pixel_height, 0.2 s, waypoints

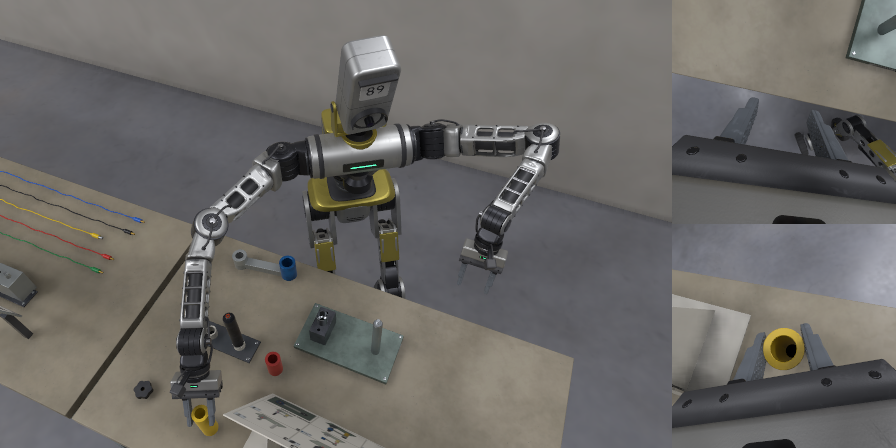R -353 1265 382, 2 79 -62, -100 0 -3, 42. L 349 1195 715, -13 94 -32, -92 0 39, 62. Base. Camera 1367, -2 79 61, 100 2 0

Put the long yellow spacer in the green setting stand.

R200419103500500500490 L472283173 B500500500
